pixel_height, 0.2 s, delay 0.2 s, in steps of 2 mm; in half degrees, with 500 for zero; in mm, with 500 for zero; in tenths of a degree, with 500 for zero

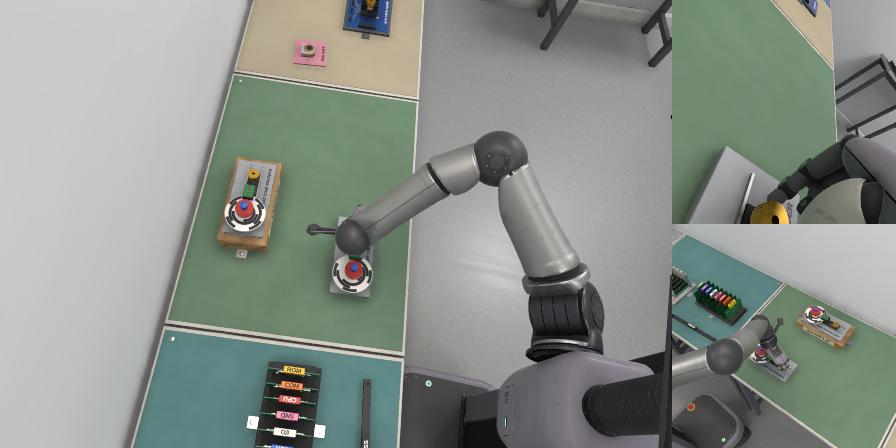R 134 1005 455, 0 100 0, 41 0 91, 11, tips 12 20 104, 13 52 105, 5 37 60, -8 34 54. Base. Camera 1894, 8 90 42, 100 -9 0

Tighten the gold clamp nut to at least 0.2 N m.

R356231444500620500489t502520494i504480492m500500496r500500496 B500500500
